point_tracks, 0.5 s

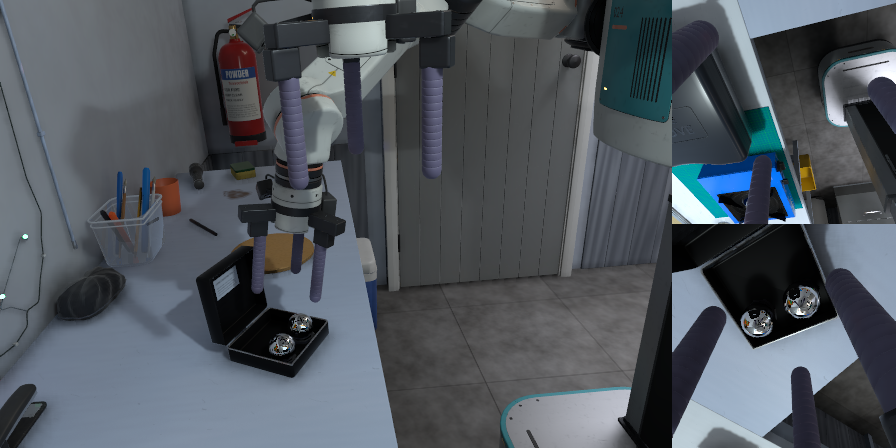R -68 86 735, -11 91 39, 11 -38 92, 81. L 24 -59 458, 7 92 39, -4 -39 92, 116. Camera 465, -7 -92 -39
0: (295.0, 205.7, 0.688)
1: (281.6, 298.6, 0.688)
2: (295.2, 265.3, 0.781)
10: (353.5, 19.8, 0.411)
11: (354.8, 142.2, 0.521)
12: (368.6, 182.8, 0.396)

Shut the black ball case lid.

0: (274.8, 181.8, 0.680)
1: (248.3, 275.0, 0.673)
2: (255.6, 240.5, 0.774)
10: (353.4, 20.0, 0.412)
11: (354.6, 142.4, 0.521)
12: (368.3, 183.0, 0.396)
